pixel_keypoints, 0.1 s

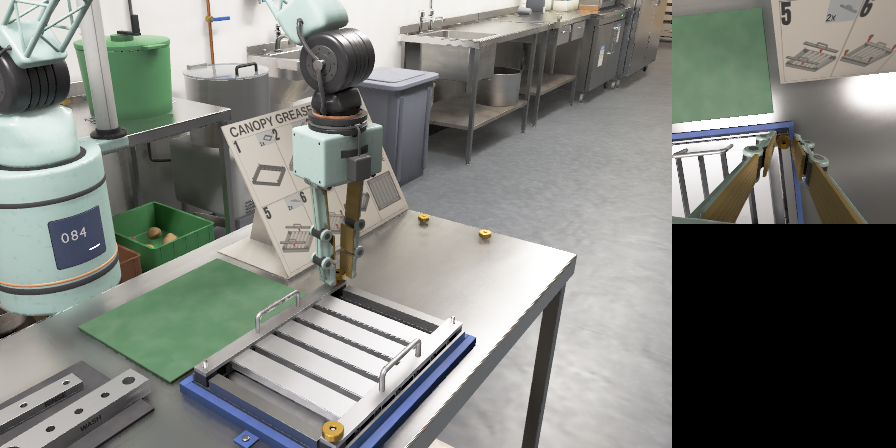R 3 71 1025, 0 91 41, 78 -26 57, 32. Base. Camera 1422, 0 -91 -41

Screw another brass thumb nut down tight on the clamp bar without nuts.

R501462500493566505510556495 B500500500
